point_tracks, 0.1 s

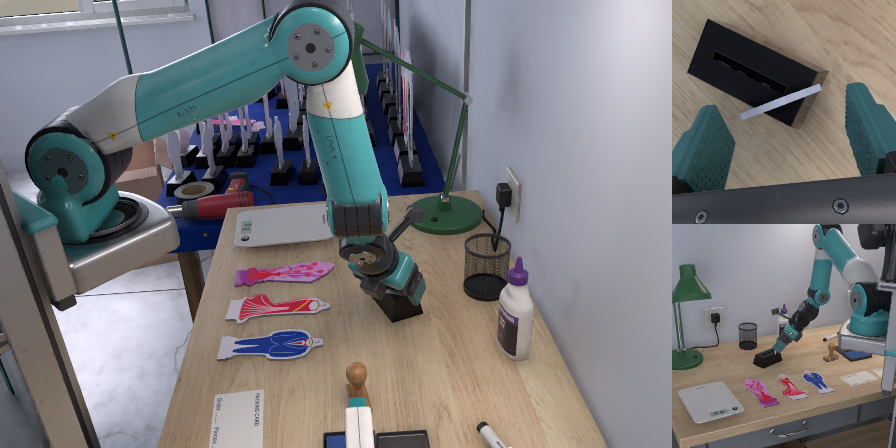R 101 104 1089, 33 46 82, 83 27 -49, 78. Camera 686, -7 -88 -47
0: (374.0, 254.7, 0.990)
1: (369.3, 274.8, 1.113)
2: (419.6, 292.9, 1.065)

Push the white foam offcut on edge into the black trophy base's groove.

0: (373.7, 247.3, 0.994)
1: (373.0, 270.0, 1.115)
2: (416.8, 292.9, 1.062)
